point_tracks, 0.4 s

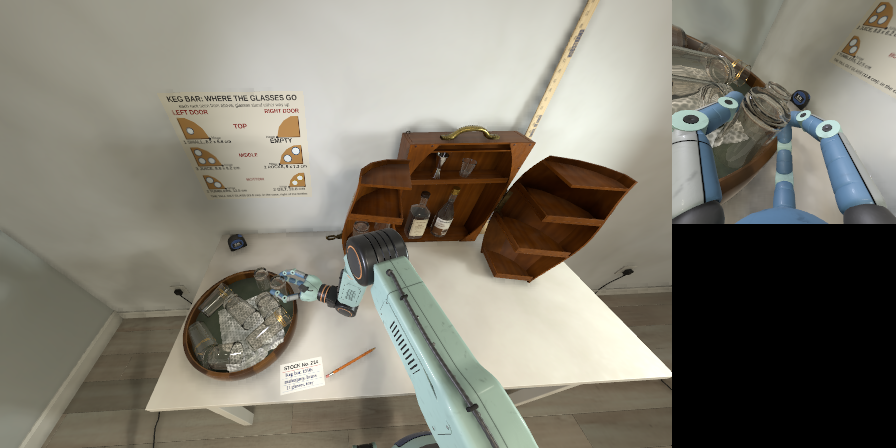R -192 196 817, -93 -25 27, 37 -67 65, 36, tips 0 -57 147, 8 6 148, -8 6 148. Base. Head -3 43. Camera 784, 0 -73 -68
0: (311.9, 288.0, 0.785)
1: (277.8, 283.6, 0.799)
2: (285.9, 270.9, 0.835)
3: (0.000, -0.057, 0.147)
4: (0.008, 0.006, 0.148)
5: (-0.008, 0.006, 0.148)
base: (0.000, 0.000, 0.000)
head: (-0.050, 0.749)

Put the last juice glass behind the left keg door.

0: (311.2, 283.1, 0.762)
1: (277.4, 276.9, 0.782)
2: (283.4, 267.5, 0.808)
3: (0.000, -0.032, 0.145)
4: (0.001, -0.009, 0.140)
5: (0.000, -0.006, 0.141)
